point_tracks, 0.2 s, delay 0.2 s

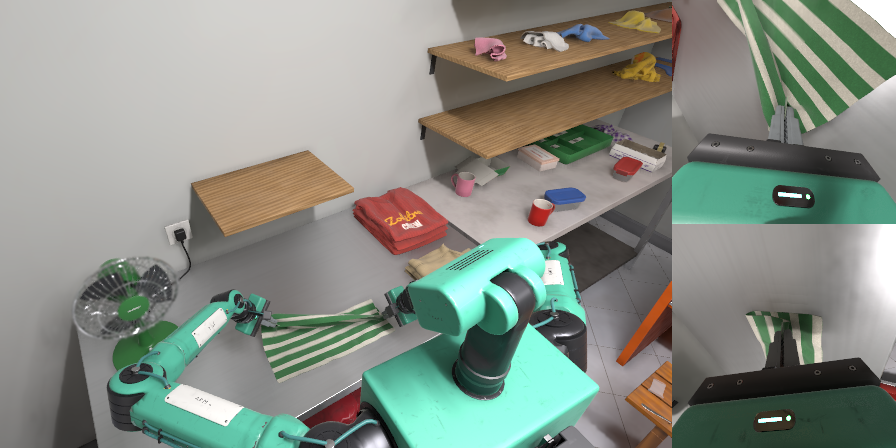R 165 294 1375, -36 44 82, 40 87 -28, 2. L -199 306 1310, 46 41 78, -39 89 -24, 2. Base. Camera 1974, 1 -79 -61
0: (403.9, 303.0, 1.276)
1: (384.1, 310.2, 1.378)
2: (387.1, 316.5, 1.372)
10: (246.7, 311.9, 1.216)
11: (269.4, 324.9, 1.307)
12: (272.4, 318.2, 1.313)
base: (0.000, 0.000, 0.000)

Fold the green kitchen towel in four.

0: (404.6, 303.8, 1.275)
1: (385.0, 311.3, 1.377)
2: (387.7, 317.0, 1.371)
10: (244.6, 314.9, 1.204)
11: (268.7, 328.2, 1.293)
12: (272.4, 322.6, 1.295)
